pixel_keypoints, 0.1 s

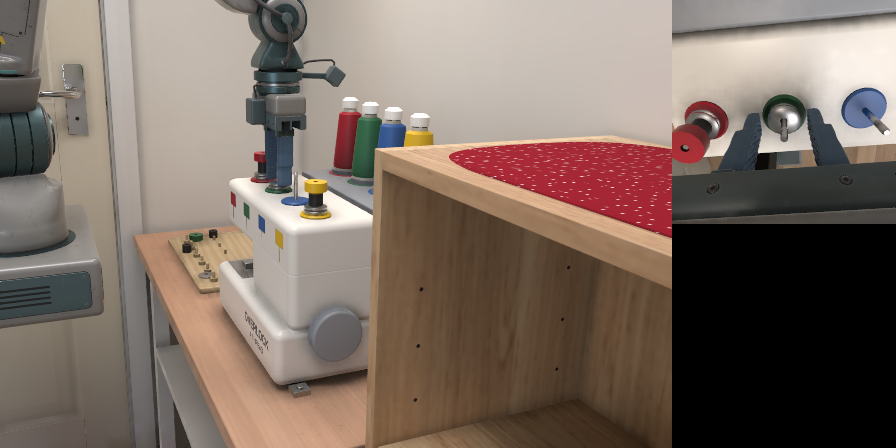R -85 -74 1025, -1 96 27, 40 25 -88, 41. Camera 1160, 2 -96 -27

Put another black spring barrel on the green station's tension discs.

R441272494
